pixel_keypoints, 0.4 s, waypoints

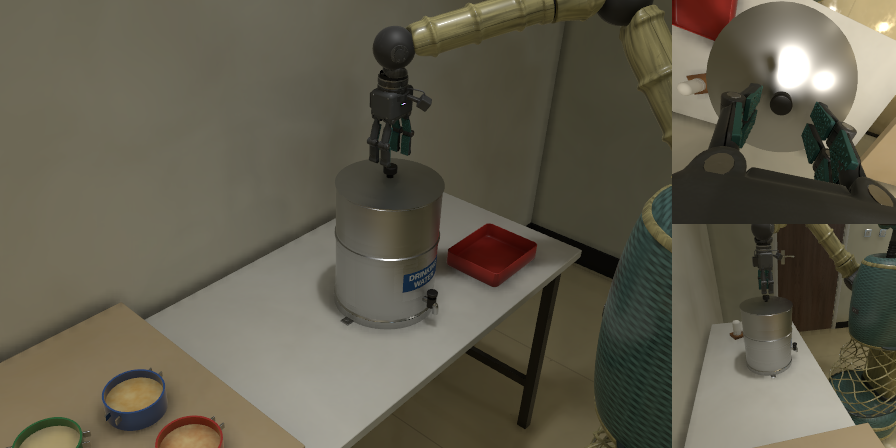R 118 -159 1586, 0 85 52, -65 40 -64, 62. Camera 1093, 1 -85 -52

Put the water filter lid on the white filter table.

R555337514564403513541422514
